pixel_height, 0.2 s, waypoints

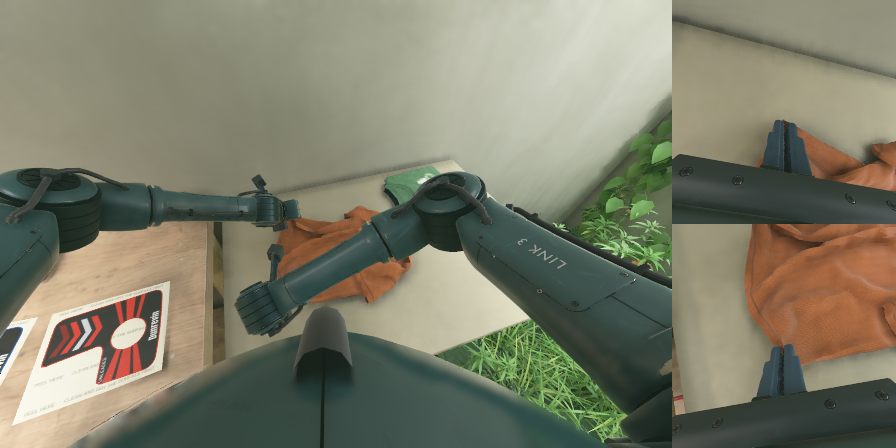R -109 537 277, 1 83 56, 98 -13 17, 3. L -148 539 518, 1 75 66, 98 -15 15, 4. Base. Head -2 48. Camera 597, 0 74 67, 100 0 0

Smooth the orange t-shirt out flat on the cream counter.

R289289077500499500498 L285210076501499498502 B500500500 E500499
